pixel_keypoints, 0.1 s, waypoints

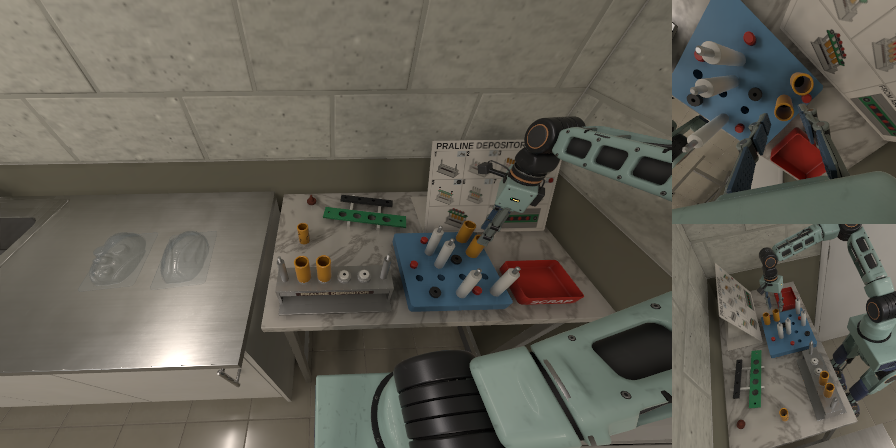R 415 20 676, 0 68 74, 52 -63 58, 51. Base. Camera 647, 0 -68 -74

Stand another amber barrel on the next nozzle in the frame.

R667471526643530524648505523 B500500500
